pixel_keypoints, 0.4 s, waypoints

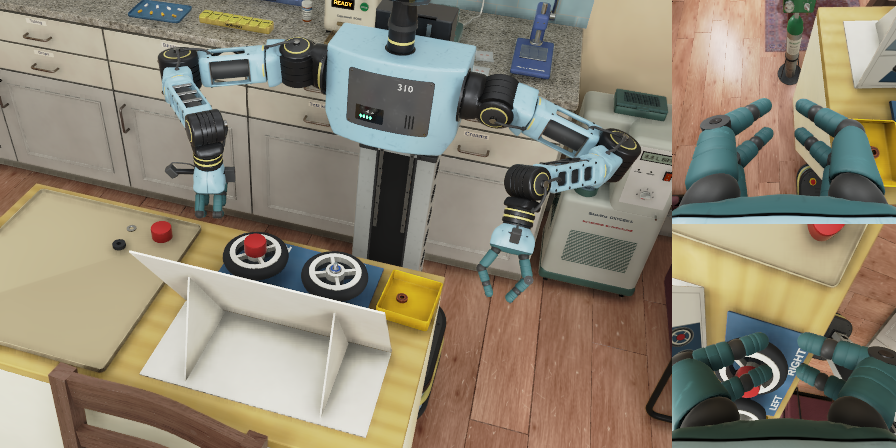R -268 -22 1544, -3 77 64, -1 -64 77, 24, tips 19 -21 108, 19 20 107, -19 20 108, -19 -20 108. L 318 133 1370, -24 97 2, -95 -24 22, 24, tips 19 20 130, 19 -21 131, -19 -20 131, -19 20 131. Base. Camera 1112, 4 -76 -64

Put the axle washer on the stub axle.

R306399537309474535317453537t500497501i500504501m500504500r500495501 L677511500648595501674605500i500499500m500500500r500501500 B500500500
